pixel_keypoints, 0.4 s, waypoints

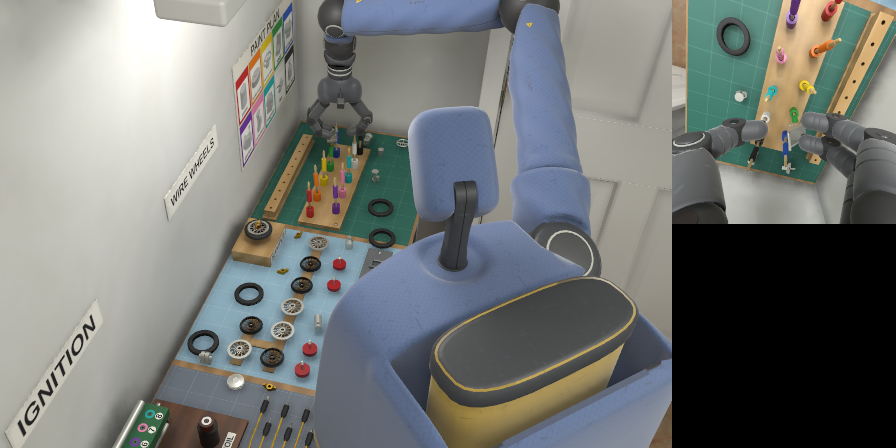R 9 -233 1951, 0 75 66, -100 -2 2, 37, tips 0 -31 159, 15 29 160, -15 29 160. Base. Camera 1249, 1 -75 -66

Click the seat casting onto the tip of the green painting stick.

R506315507516374507494373507t500500499i500500500m500500500 B500500500
